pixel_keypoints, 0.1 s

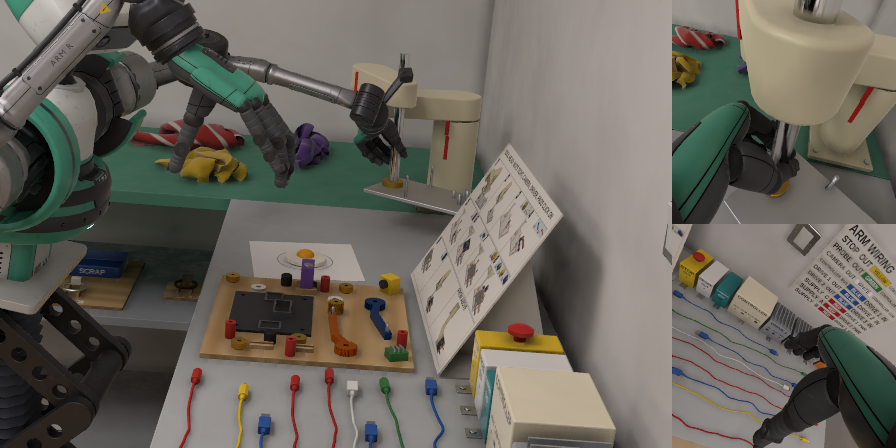R -116 -61 1216, -8 95 30, 99 9 -4, 96, tips 15 -12 123, 21 106 124, 4 106 125, -13 107 122, -28 104 102. L 130 -147 2308, 56 63 55, 46 32 -83, 5, tips 18 -38 123, 20 -53 124, 4 -63 125, -13 -59 122, -28 -57 110. Base. Camera 713, 8 -95 -31

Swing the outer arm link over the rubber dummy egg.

R398252499340408499445423499 L526332496561394497557390495t495479490i499510496m501507497r501507498l500500500 B500500500
